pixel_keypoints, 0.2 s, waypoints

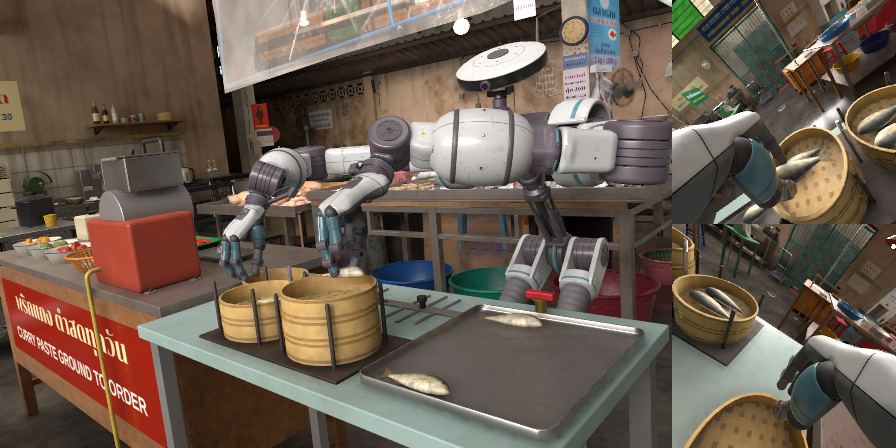R -222 120 1364, 12 98 15, -70 19 -69, 19, tips 22 38 153, 30 77 155, 5 77 154. L 15 73 962, 5 100 -1, 72 -3 69, 15, tips 22 -33 154, 23 -82 155, 9 -55 80. Base. Camera 379, -11 -98 -15

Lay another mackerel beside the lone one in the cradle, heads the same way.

R405505500419570502405578498t500500499i500500500m500500500 L503465503510564498503566508t500494499i500506499m500500500 B500500500
